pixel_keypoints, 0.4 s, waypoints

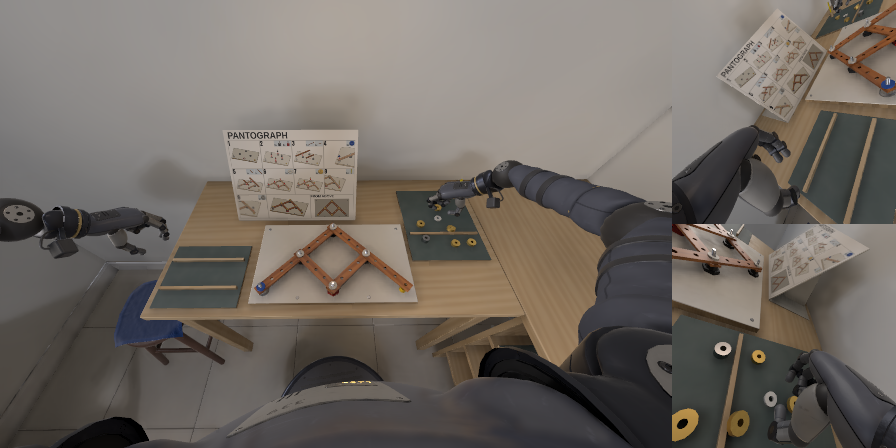R 366 -42 780, 0 61 79, -90 -35 27, 21, tips 17 22 107, 17 72 108, 7 43 74, -10 40 66, -22 39 60. L -475 48 577, 0 60 80, -56 66 -50, 41, tips 15 -19 124, 24 -75 125, 6 -75 125, -10 -40 65, -21 -39 59. Base. Head -9 53. Camera 640, 0 -61 -80

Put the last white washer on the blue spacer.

R613457544t500500500i500500500m500500500r500500500l500500500 L280482500303541497328512504t500500500i500500500m500500500r500500500l500499499 B500500500
